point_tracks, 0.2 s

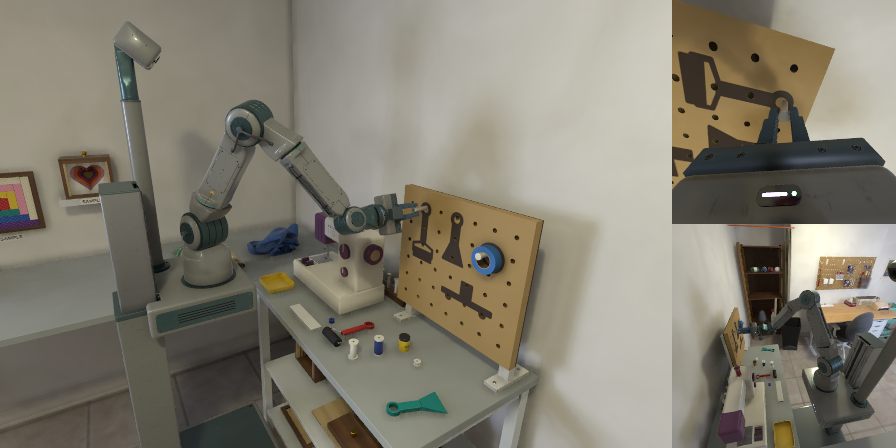R 227 -41 1107, 85 -15 50, -16 -99 -3, 17. Base. Camera 722, 1 -95 -31
0: (380.0, 214.6, 1.046)
1: (413.2, 215.2, 1.107)
2: (411.4, 202.9, 1.106)
base: (0.000, 0.000, 0.000)

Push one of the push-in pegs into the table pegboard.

0: (379.9, 214.8, 1.046)
1: (413.6, 217.9, 1.107)
2: (410.9, 200.4, 1.106)
